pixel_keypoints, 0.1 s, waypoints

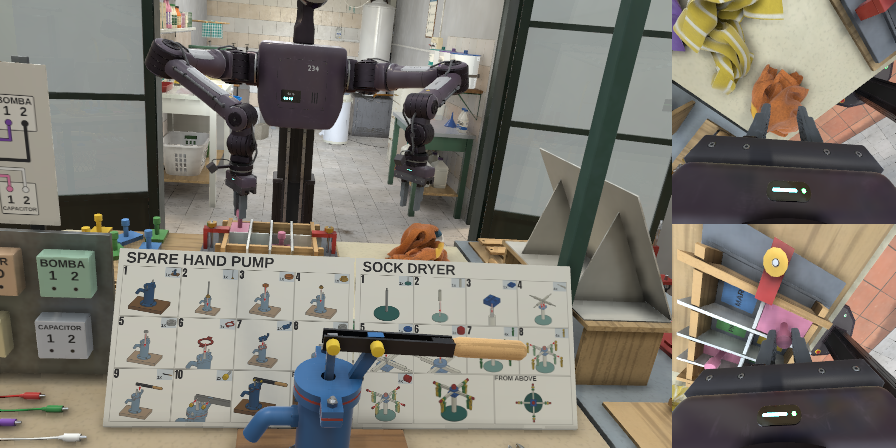R -284 -33 1619, -8 94 34, -57 -32 75, 21. L 217 -58 1600, -8 94 34, -70 -29 65, 38. Base. Camera 664, 8 -94 -34

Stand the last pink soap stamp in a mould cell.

R405435504405494509402491499 L578410499565465500580473500 B500500500
